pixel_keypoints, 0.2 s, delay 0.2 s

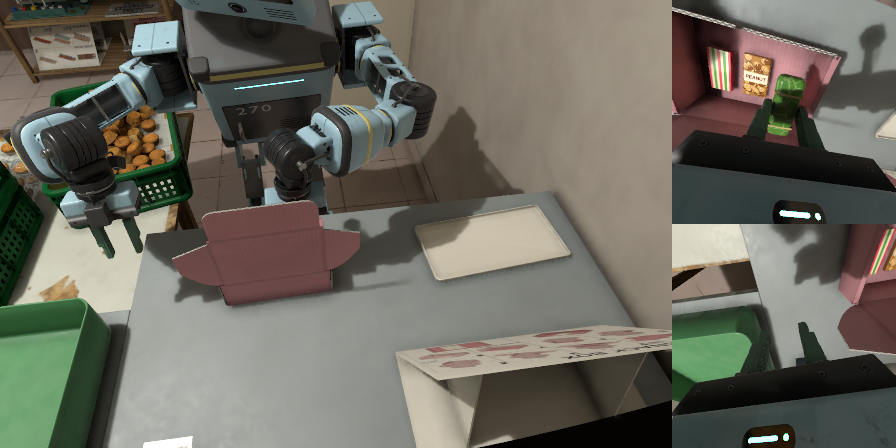R -391 44 792, 9 82 57, 97 -19 13, 40. L -73 25 891, 4 70 71, 99 -14 8, 34. Base. Camera 808, -2 -65 -76

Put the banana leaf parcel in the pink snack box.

R263452501 L461469532477529528455533529 B500500500
